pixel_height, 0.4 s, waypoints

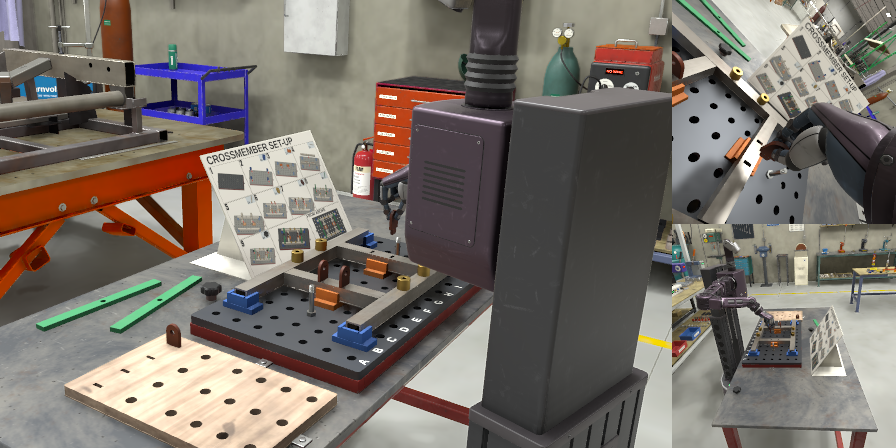R 134 434 1429, -1 100 8, -84 -5 54, 1, tips 12 32 104, 20 45 106, 6 46 105, -8 36 47, -18 35 43. Base. Camera 588, 1 31 95, 100 -3 0

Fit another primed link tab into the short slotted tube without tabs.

R393232114500500500499t502512495i499494497m499493496r500500500l501499500 B500500500
